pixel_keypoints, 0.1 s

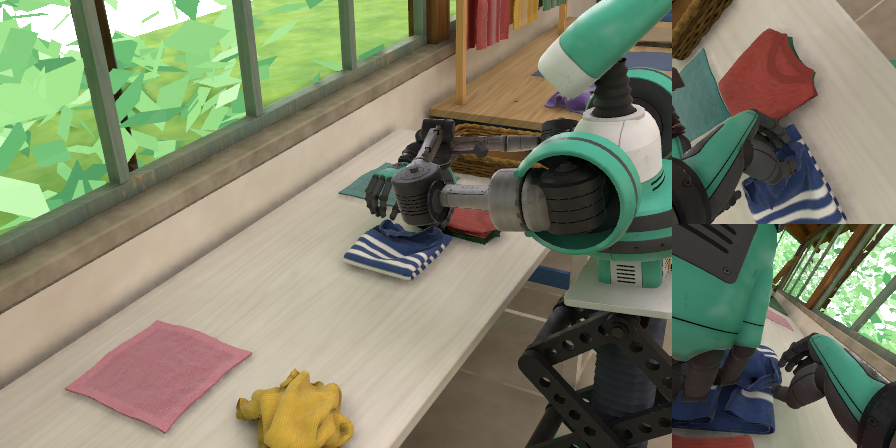R 125 -26 1835, -21 98 1, -68 -14 -71, 27, tips 15 26 124, 21 68 125, 4 68 125, -13 68 122, -27 70 109. L 242 -7 1772, -22 98 2, -43 -8 -90, 27, tips 15 -26 124, 21 -68 125, 4 -68 125, -13 -68 122, -27 -70 109. Base. Camera 880, -7 -89 -45

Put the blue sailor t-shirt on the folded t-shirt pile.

R557398489554473494544471497t500501500i500500500m500499500r500499500l500499500 L611409487597486492605484496t500500500i500500500m500501500r500501500l500500500 B500500500
